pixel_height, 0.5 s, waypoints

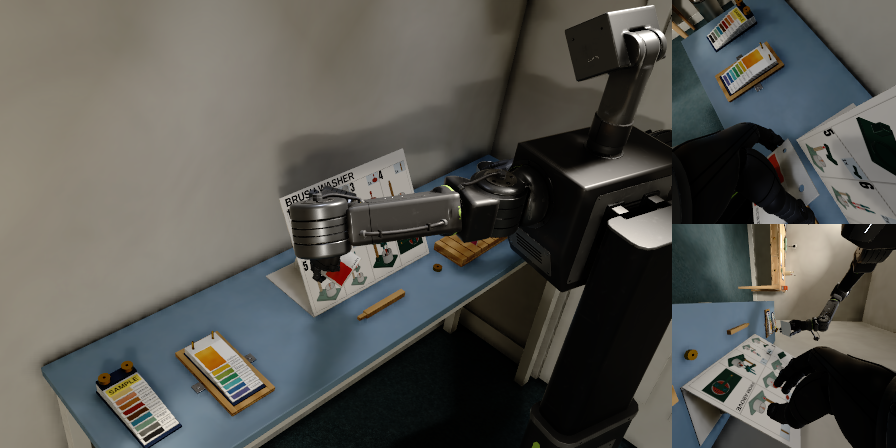R 442 926 1498, -68 65 34, -59 -20 -79, 19, tips 13 24 105, 20 55 105, 6 55 106, -8 33 56, -18 33 50. L 69 971 1223, 37 72 59, 52 -69 51, 76, tips 13 5 104, 20 -84 105, 5 -83 105, -8 -35 48, -18 -34 44. Base. Camera 1157, 5 58 81, 100 -8 0

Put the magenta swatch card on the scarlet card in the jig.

R480214126512518479500t500499500i500500500m500501500l500500500 L275302132465507523485t500492502i500505501m500503500r500500500l501501501 B500500500
